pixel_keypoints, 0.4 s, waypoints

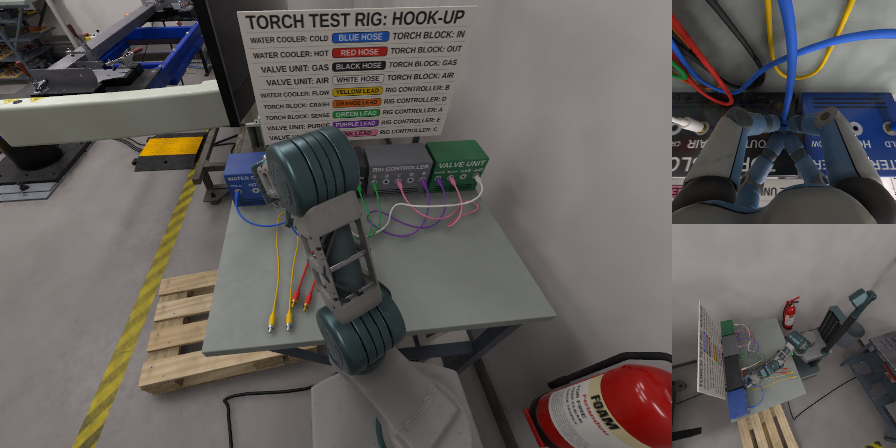R -143 -105 892, -7 -5 100, -76 -65 -8, 9, tips 0 -19 156, 18 0 155, 0 9 151, -9 0 151. Base. Head -6 49. Camera 687, 0 -66 -75

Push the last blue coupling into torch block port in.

R450443504457451503452444504t500526483i461499469m500471476r528500476 B500500500 E500500
